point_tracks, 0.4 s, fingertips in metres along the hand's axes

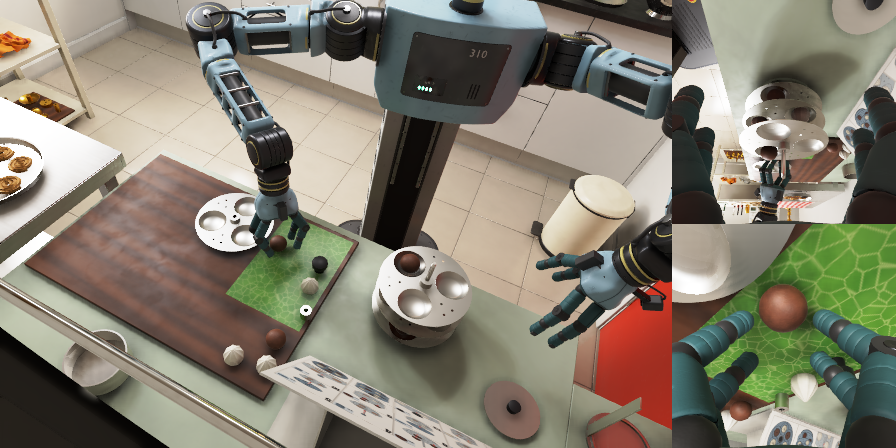R -118 39 917, 2 81 59, 91 -25 32, 42, tips 18 -29 131, 19 29 131, -19 29 131, -19 -29 131. L 350 126 706, -43 47 77, -37 69 -63, 112, tips 19 66 131, 19 -66 131, -19 -66 131, -19 66 131. Base. Camera 776, 9 -65 -76
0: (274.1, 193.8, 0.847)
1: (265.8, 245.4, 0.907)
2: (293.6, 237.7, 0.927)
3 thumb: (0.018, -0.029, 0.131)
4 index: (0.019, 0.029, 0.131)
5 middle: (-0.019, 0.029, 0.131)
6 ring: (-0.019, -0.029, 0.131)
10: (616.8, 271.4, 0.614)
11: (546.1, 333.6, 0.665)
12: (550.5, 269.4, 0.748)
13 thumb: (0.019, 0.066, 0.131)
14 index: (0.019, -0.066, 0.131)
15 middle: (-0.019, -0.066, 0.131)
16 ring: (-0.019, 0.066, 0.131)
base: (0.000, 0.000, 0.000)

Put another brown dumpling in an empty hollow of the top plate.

0: (274.2, 196.8, 0.853)
1: (269.1, 247.0, 0.916)
2: (290.3, 241.1, 0.931)
3 thumb: (0.018, -0.022, 0.131)
4 index: (0.019, 0.022, 0.131)
5 middle: (-0.019, 0.023, 0.131)
6 ring: (-0.019, -0.023, 0.131)
10: (616.9, 271.1, 0.614)
11: (546.2, 333.3, 0.665)
12: (550.5, 269.1, 0.748)
